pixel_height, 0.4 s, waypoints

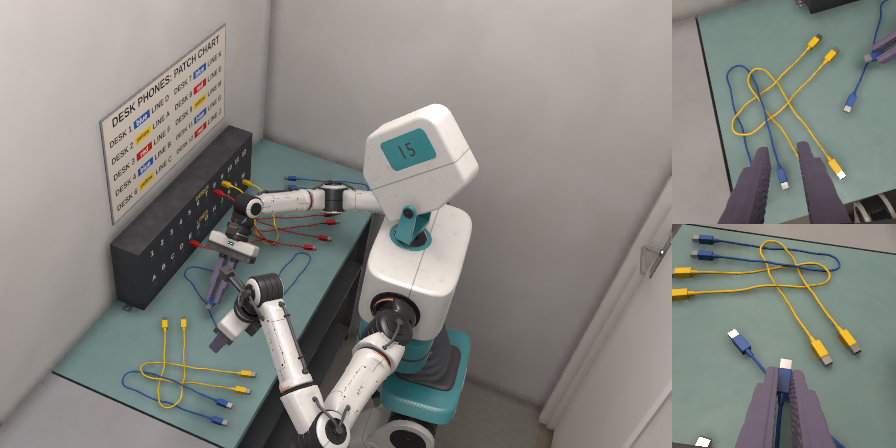R -159 1409 1258, -26 74 -62, -92 0 39, 13. L -111 1266 1002, -35 91 20, 50 0 86, 28. Camera 1472, 8 66 75, 99 -12 0

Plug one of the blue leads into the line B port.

R202289066501565499487 L220340206500500500500
